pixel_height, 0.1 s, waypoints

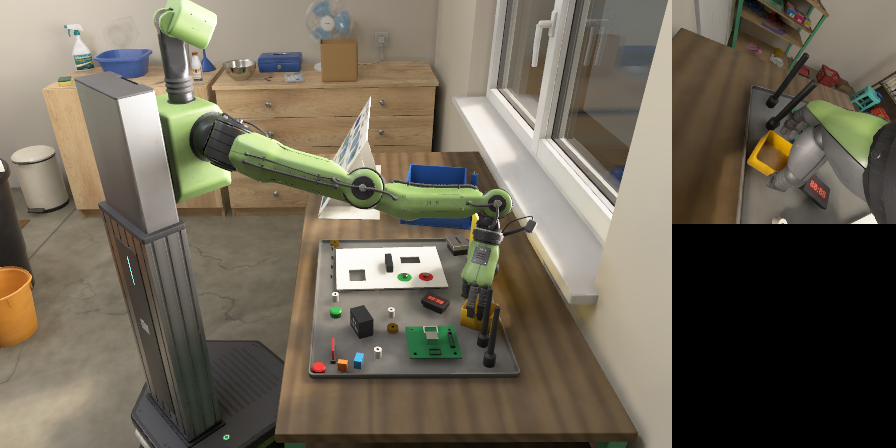R 309 759 972, 6 99 12, -48 13 -87, 67, tips 15 6 124, 23 87 126, 6 88 125, -10 40 66. Base. Camera 825, -1 49 87, 100 2 0

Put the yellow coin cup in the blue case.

R480306051500504498499t500500500i500500500m500500500r501500500 B500500500
